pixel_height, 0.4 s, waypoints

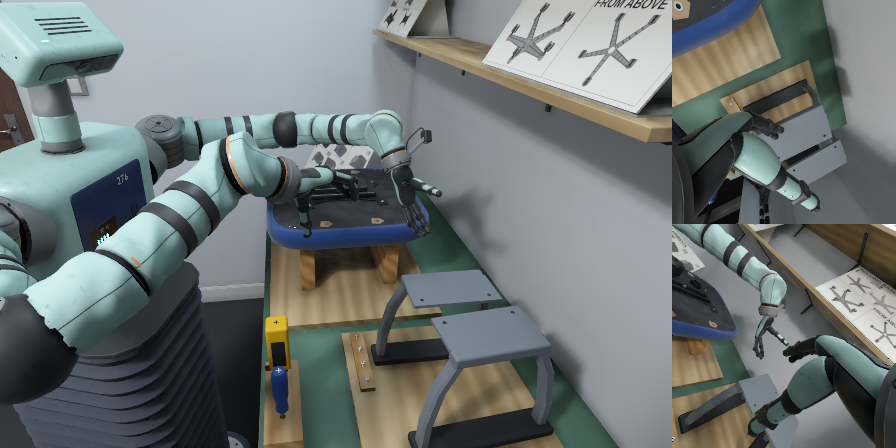R -10 314 607, 31 92 25, 72 -40 57, 81, tips 13 -10 103, 20 89 104, 5 90 105. L 194 388 751, 52 23 -82, 10 -97 -21, 81, tips 13 10 103, 18 -89 104, 3 -90 105. Base. Camera 767, 0 48 88, 100 0 0

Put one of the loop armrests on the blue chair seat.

R329212453t500500500i500500500m500500500 L426236318500500500484t500490501i500511501m500511500 B500500500
